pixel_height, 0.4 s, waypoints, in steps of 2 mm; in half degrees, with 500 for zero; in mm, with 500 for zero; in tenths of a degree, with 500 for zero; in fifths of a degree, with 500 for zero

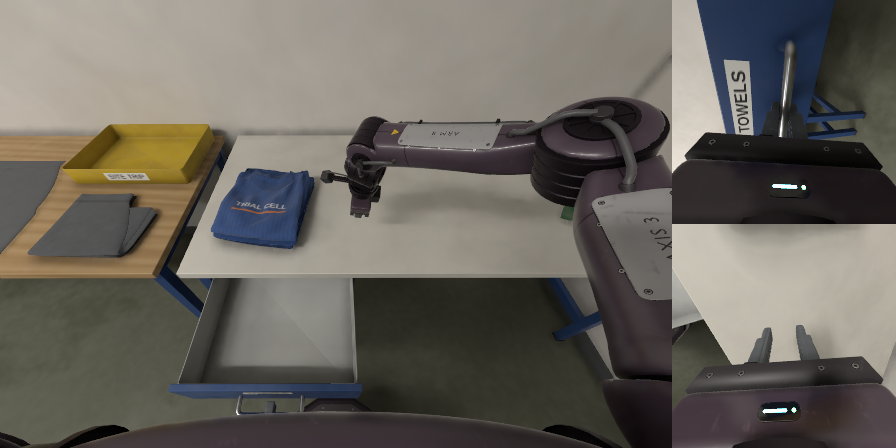R 66 526 502, 1 93 36, 12 -36 93, 34. L -165 796 56, 0 25 97, 0 97 -25, 12. Base. Head 0 50. Camera 1478, 0 77 64, 100 0 0

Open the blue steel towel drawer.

R358206476 L269416340499500500496 B500500500
